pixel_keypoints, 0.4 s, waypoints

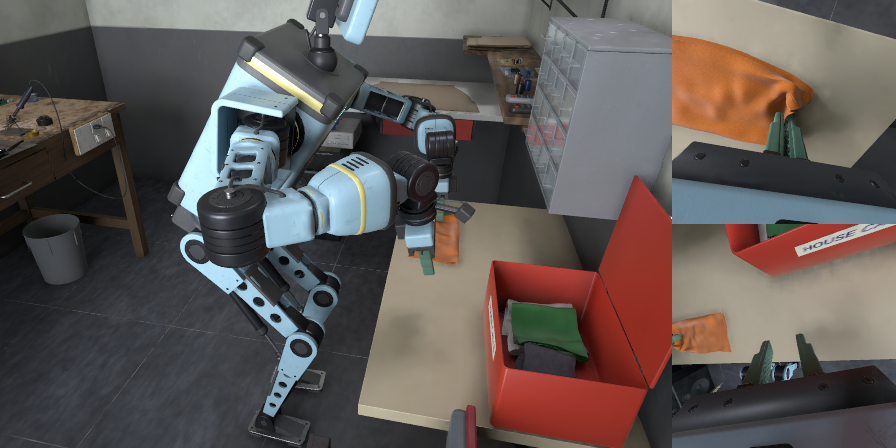R 181 72 960, 26 73 63, -16 67 -72, 34. L 295 -24 1389, 10 90 43, 23 -44 87, 3. Base. Camera 672, 0 -87 -49

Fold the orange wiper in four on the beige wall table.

R581485500 L602415471604474471604478476 B500500500
